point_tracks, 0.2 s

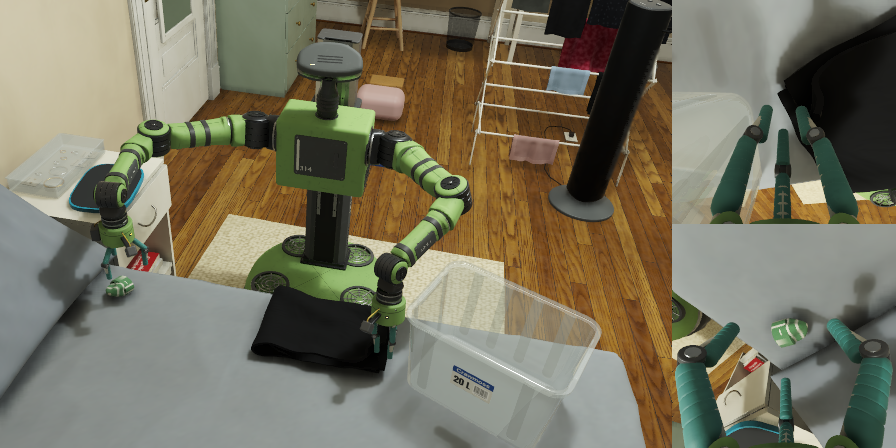R -574 113 1662, -6 81 58, -35 53 -77, 102. L 127 315 1557, -2 92 40, -99 -8 14, 33. Camera 1222, 6 -81 -58
0: (115.8, 229.0, 1.592)
1: (136.0, 252.0, 1.709)
2: (108.0, 278.3, 1.615)
10: (387.5, 306.9, 1.509)
11: (374.6, 346.5, 1.561)
12: (395.5, 348.9, 1.553)

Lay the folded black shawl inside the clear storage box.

0: (115.8, 229.1, 1.592)
1: (136.0, 252.0, 1.709)
2: (107.9, 278.3, 1.615)
10: (391.7, 294.2, 1.505)
11: (372.1, 337.6, 1.540)
12: (405.2, 341.1, 1.529)
